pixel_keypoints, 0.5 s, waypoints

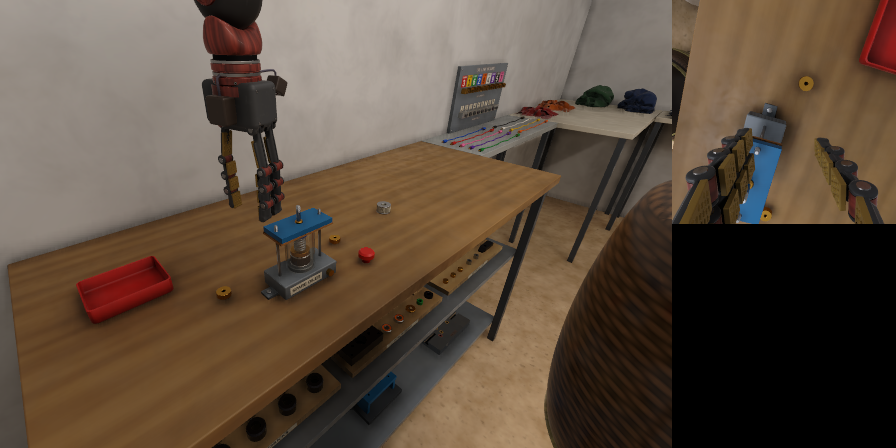R -136 -38 533, -2 87 49, -88 -25 40, 60. Camera 409, 1 -87 -49

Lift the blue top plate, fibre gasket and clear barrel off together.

R459380595478496564447469602
